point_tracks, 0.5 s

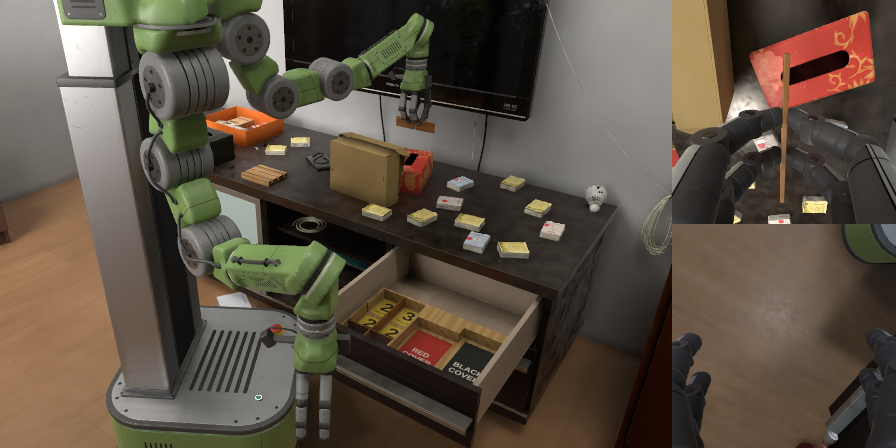R -31 294 989, 0 88 47, 8 -47 88, 126, tips 18 -74 147, 18 74 147, -18 74 147, -18 -74 147. L 233 -308 1736, 3 89 45, 65 -36 67, 0, tips 19 7 145, 18 -7 146, -18 -7 145, -18 7 146. Base. Camera 1271, 0 -88 -47
0: (315.6, 341.5, 0.932)
1: (311.8, 431.6, 0.925)
2: (320.8, 367.8, 1.053)
3: (0.018, -0.074, 0.147)
4: (0.018, 0.074, 0.147)
5: (-0.018, 0.074, 0.147)
6: (-0.018, -0.074, 0.147)
10: (415.0, 78.0, 1.681)
11: (415.7, 117.9, 1.742)
12: (411.9, 119.6, 1.729)
13: (0.019, 0.007, 0.145)
14: (0.018, -0.007, 0.146)
15: (-0.018, -0.007, 0.145)
16: (-0.018, 0.007, 0.146)
base: (0.000, 0.000, 0.000)

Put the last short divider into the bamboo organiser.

0: (315.5, 341.7, 0.932)
1: (311.8, 431.9, 0.925)
2: (320.8, 368.0, 1.053)
10: (451.2, 97.0, 1.551)
11: (450.1, 139.4, 1.613)
12: (446.4, 141.4, 1.599)
13: (0.019, -0.014, 0.133)
14: (0.018, 0.025, 0.125)
15: (-0.018, 0.024, 0.126)
16: (-0.018, -0.024, 0.126)
